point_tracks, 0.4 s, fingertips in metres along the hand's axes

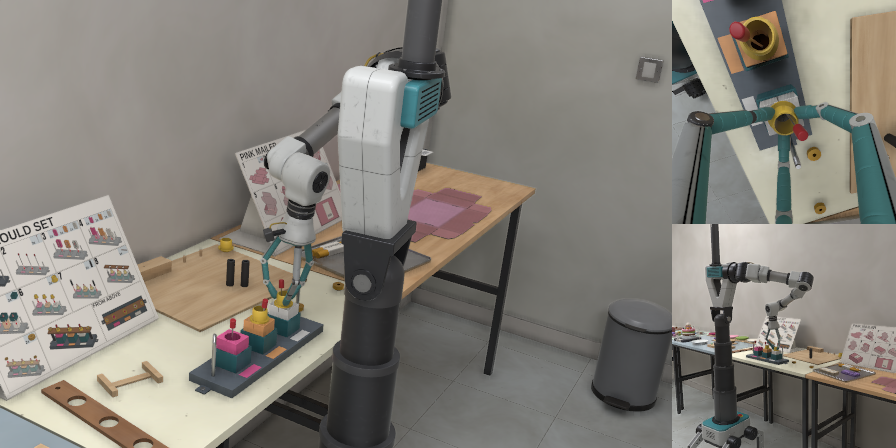R -114 160 1833, -19 89 41, -24 -45 86, 25, tips 0 -18 198, 17 10 199, -16 9 199. Base. Camera 1705, 9 -93 -35
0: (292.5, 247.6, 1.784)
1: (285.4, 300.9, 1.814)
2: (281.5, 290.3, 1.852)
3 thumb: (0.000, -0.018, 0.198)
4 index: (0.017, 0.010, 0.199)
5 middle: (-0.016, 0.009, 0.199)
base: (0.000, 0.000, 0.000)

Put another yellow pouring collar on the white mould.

0: (292.8, 240.5, 1.779)
1: (285.8, 294.4, 1.807)
2: (281.6, 283.2, 1.849)
3 thumb: (0.000, -0.020, 0.198)
4 index: (0.018, 0.011, 0.199)
5 middle: (-0.018, 0.011, 0.199)
